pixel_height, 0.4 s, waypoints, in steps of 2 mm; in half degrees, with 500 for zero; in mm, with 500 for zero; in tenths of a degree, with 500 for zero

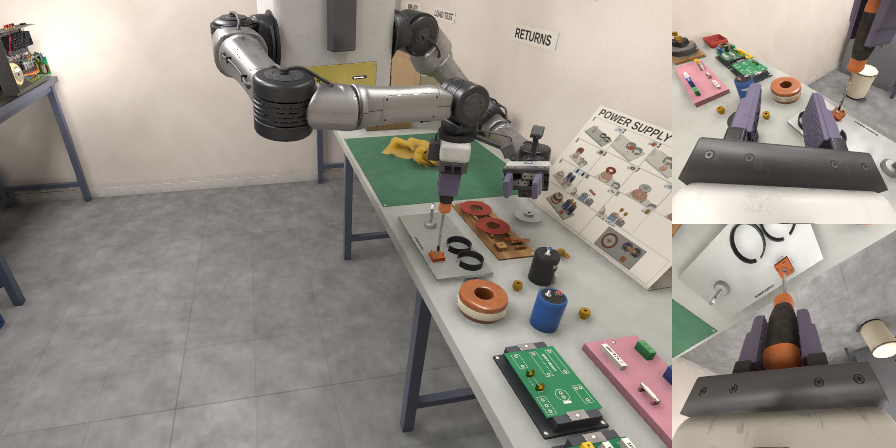R 229 383 781, -1 100 1, -20 1 -98, 29. L 404 413 829, -50 1 -87, -85 21 49, 46. Base. Camera 1429, 0 52 85, 100 0 0

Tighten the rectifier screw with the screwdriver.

R447185523501389501471 L520187508500500500500 B500500500
